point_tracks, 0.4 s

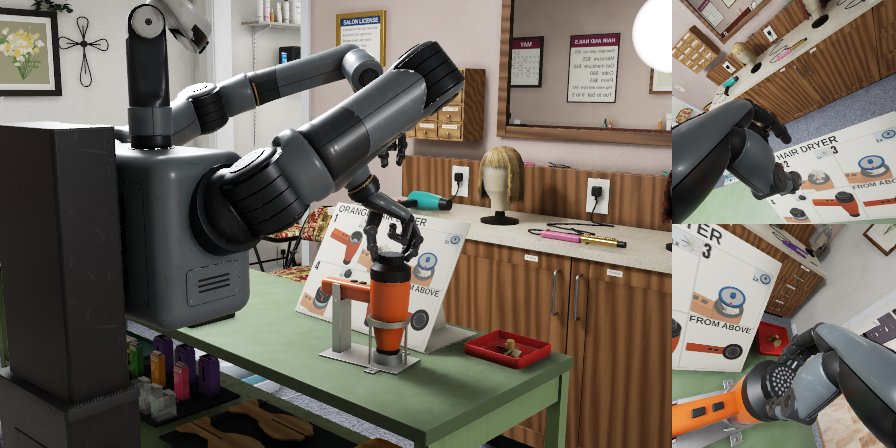R 109 60 1482, -1 98 18, 98 -3 20, 45, tips 16 16 123, 26 77 124, 6 78 124, -14 43 56. L 122 -145 1665, 0 98 18, -49 15 -86, 23, tips 17 -19 123, 26 -74 125, 6 -44 75, -13 -40 67. Base. Camera 1373, 0 -98 -18
0: (390.9, 193.6, 1.460)
1: (373.9, 253.5, 1.475)
2: (405.2, 252.3, 1.488)
3: (0.016, 0.016, 0.123)
4: (0.026, 0.077, 0.124)
5: (0.006, 0.078, 0.124)
6: (-0.014, 0.043, 0.056)
10: (390.2, 104.8, 1.644)
11: (385.2, 159.6, 1.647)
12: (393.5, 158.0, 1.684)
13: (0.017, -0.019, 0.123)
14: (0.026, -0.074, 0.125)
15: (0.006, -0.044, 0.075)
16: (-0.013, -0.040, 0.067)
base: (0.000, 0.000, 0.000)

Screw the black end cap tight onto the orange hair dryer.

0: (390.3, 194.0, 1.460)
1: (378.5, 251.7, 1.496)
2: (400.1, 255.0, 1.467)
3: (0.021, 0.050, 0.114)
4: (0.025, 0.060, 0.121)
5: (0.006, 0.061, 0.119)
6: (-0.013, 0.043, 0.056)
10: (390.4, 104.9, 1.644)
11: (385.3, 159.6, 1.647)
12: (393.7, 158.1, 1.684)
13: (0.016, -0.019, 0.124)
16: (-0.013, -0.040, 0.066)
